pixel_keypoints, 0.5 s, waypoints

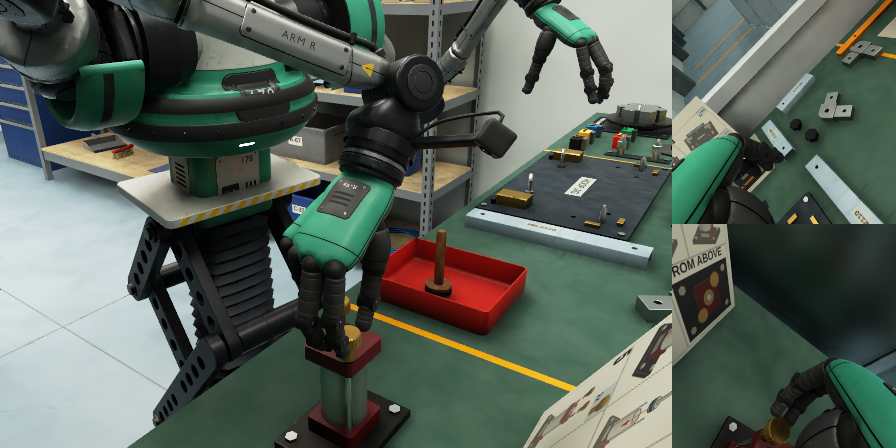R 11 95 506, 3 91 41, -62 33 -71, 26, tips 15 24 125, 24 66 126, 6 65 126, -10 42 56, -22 41 51. L 367 -217 925, 3 92 40, -66 -28 70, 96, tips 15 12 123, 21 -106 124, 4 -106 125, -12 -107 122, -28 -104 102. Base. Camera 435, -2 -92 -40

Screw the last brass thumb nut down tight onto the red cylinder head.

R508470499497634508524677489t500498500i500504500m500505500r500499509l500498506 L732185500690295500756308500 B500500500
